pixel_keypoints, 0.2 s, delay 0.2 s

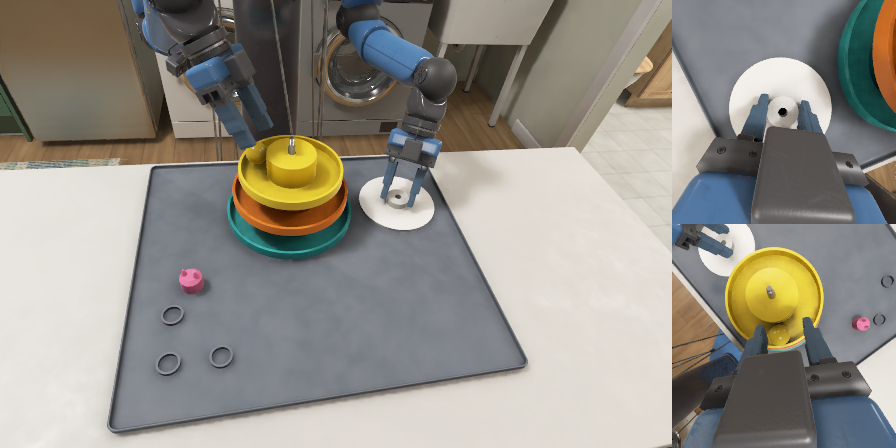R -131 -149 654, 39 77 51, -31 63 -71, 52. L 122 -55 801, -25 92 31, -94 -31 16, 43. Base. Camera 567, 10 -67 -73

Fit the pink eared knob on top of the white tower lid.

R375265428420364455406398436 L586321432552412434579424436 B500500500
